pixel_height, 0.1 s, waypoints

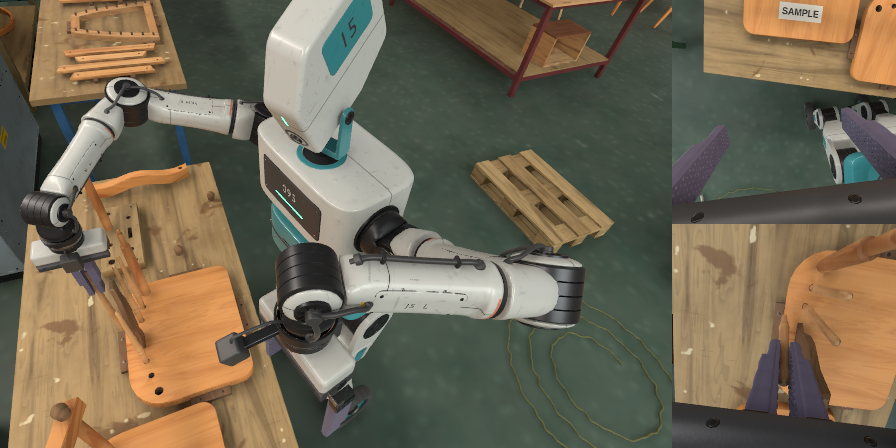R -471 846 523, 0 100 1, 93 -1 38, 10. L 5 592 224, 0 100 0, -62 0 78, 128. Base. Camera 1111, 7 74 67, 100 -9 0

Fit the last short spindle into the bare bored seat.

R094315265501500501490 L300383519500500500500 B500500500
